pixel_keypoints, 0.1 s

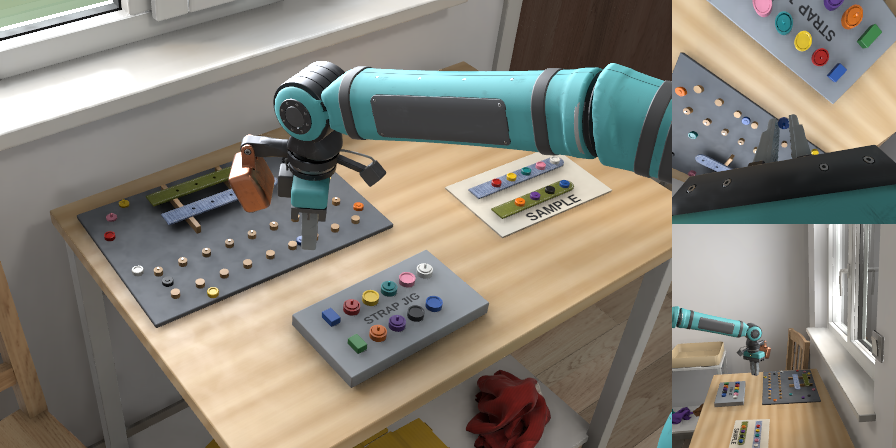R -38 17 1270, -5 77 64, -6 64 -77, 15. Base. Camera 923, 4 -77 -64

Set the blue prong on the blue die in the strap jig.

R515430489511524485508537495 B500500500
